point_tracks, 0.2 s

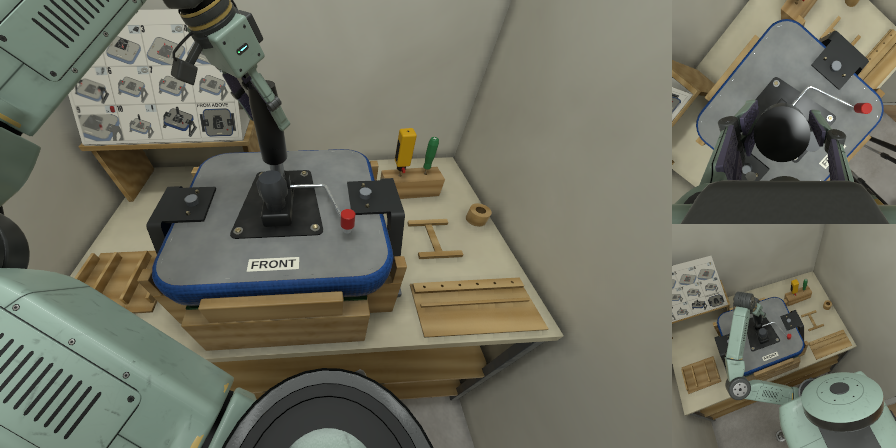R -118 -195 478, 27 45 85, 69 53 -49, 64. Base. Head -4 47. Camera 1328, 0 -68 -73
0: (225.6, 41.9, 0.375)
1: (254.1, 104.0, 0.499)
2: (281.7, 119.9, 0.457)
base: (0.000, 0.000, 0.000)
head: (-0.069, 0.820)

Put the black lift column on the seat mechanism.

0: (216.6, 26.0, 0.358)
1: (246.8, 93.6, 0.484)
2: (278.4, 111.0, 0.437)
